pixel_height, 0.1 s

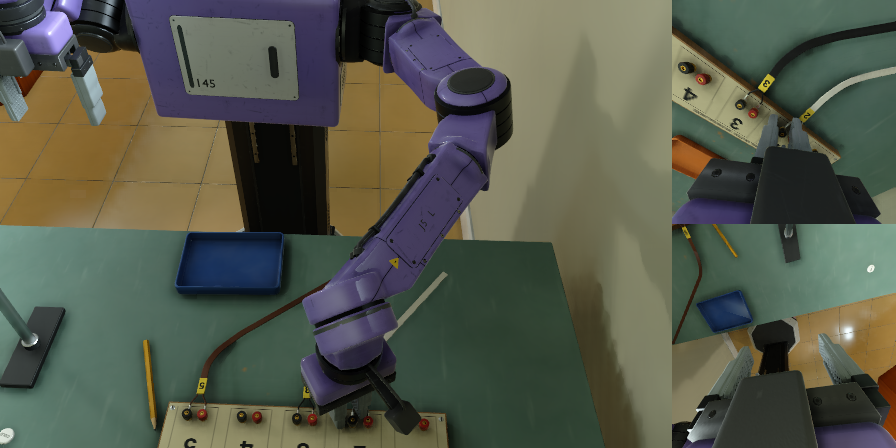R -357 452 611, 0 100 0, -99 0 10, 94. L 9 686 320, 0 100 0, 90 0 44, 19. Base. Camera 722, -1 74 67, 100 1 0

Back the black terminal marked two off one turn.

R055109270 L347408037500500500481 B500500500
